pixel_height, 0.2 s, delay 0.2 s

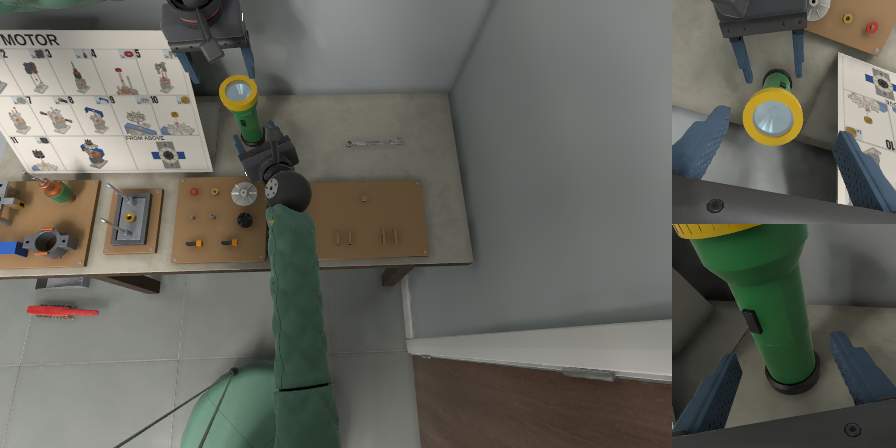R -163 724 448, -42 35 84, 89 0 45, 73. L -182 525 446, 0 100 0, -99 0 -13, 84. Camera 789, 2 95 31, 100 -2 0

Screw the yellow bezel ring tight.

R263150087500500500500 L221071270500500500500
